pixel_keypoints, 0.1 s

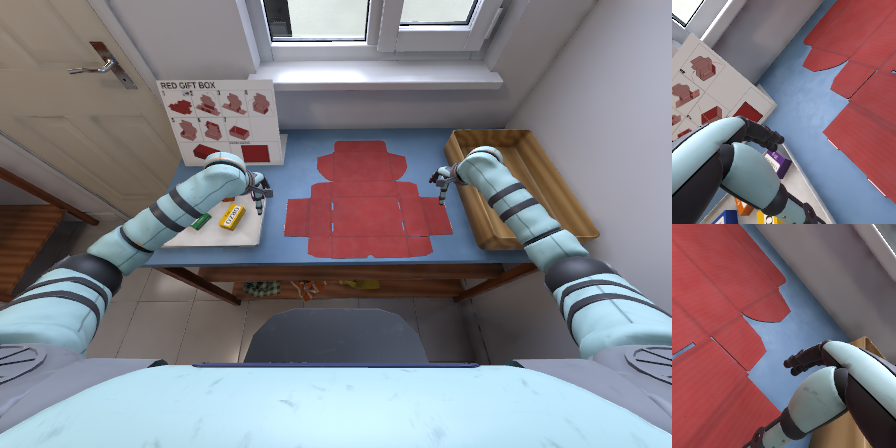R 326 -107 725, 0 60 80, -1 -80 60, 81, tips 13 -10 103, 18 89 104, 3 90 105. L -213 -75 653, -1 58 82, 0 82 -58, 81, tips 13 10 103, 18 -89 104, 3 -90 105. Base. Head 0 56. Camera 1409, 0 -50 -87

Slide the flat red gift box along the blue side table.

R613407512t500500500i500500500m500500500 L433413564440477556445441552 B500500500
